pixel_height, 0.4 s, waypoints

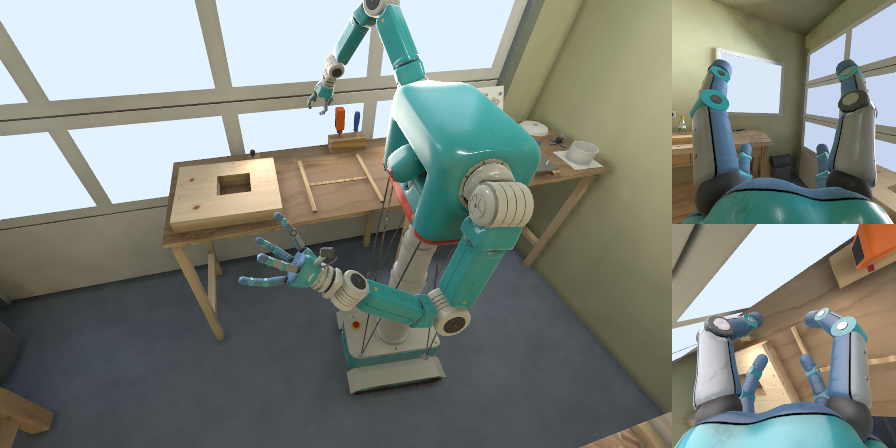R -62 636 1399, -33 90 29, 41 41 -81, 61, tips 0 -38 123, 38 0 123, 0 37 123, -37 0 123. L -135 491 421, -85 -51 10, 46 -65 60, 126, tips 0 73 123, 73 0 123, 0 -73 123, -73 0 123. Base. Camera 910, 2 70 71, 100 -3 0

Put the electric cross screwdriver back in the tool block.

R314106276505495505501t500501500i500500499m500500500r500500499 L261248419500500500500 B500500500
